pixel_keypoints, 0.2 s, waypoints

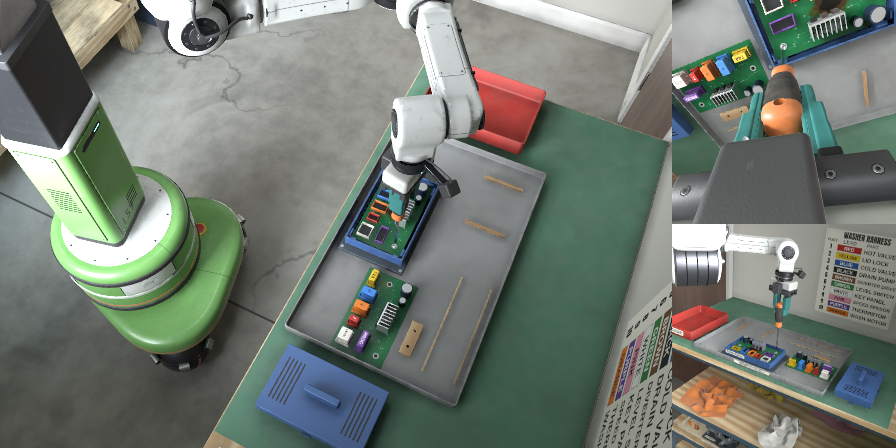R 123 -46 1155, 0 50 87, 59 -70 41, 31. Base. Camera 1187, -1 -51 -86

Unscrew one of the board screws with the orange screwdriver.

R574409502563470508570460497 B500500500
